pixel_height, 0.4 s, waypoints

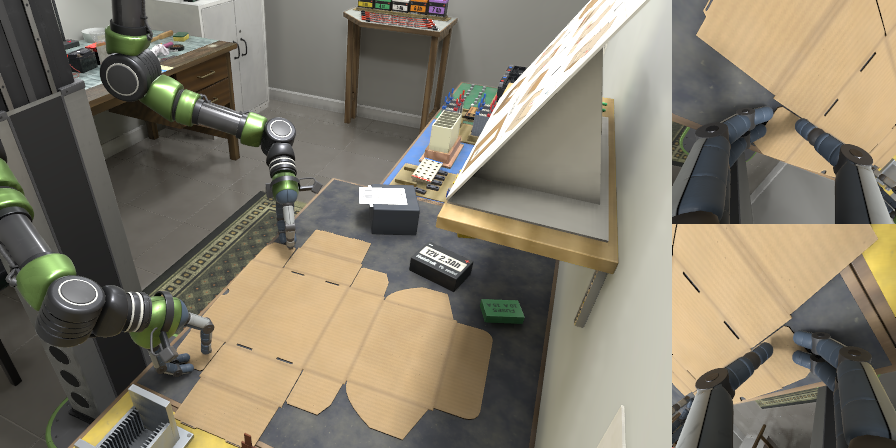R -228 669 567, 31 93 20, -78 37 -50, 21, tips 0 -21 146, 12 19 146, -12 16 145. L -90 660 895, 8 93 -36, 20 -37 -91, 28, tips 0 21 146, 12 -20 147, -12 -27 148. Base. Camera 691, 1 57 82, 100 -3 0

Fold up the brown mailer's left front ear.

R194355017500500499507t500500500i500501500m500511505 L285230061494500505485t500501500i500500500m500515496 B500500500
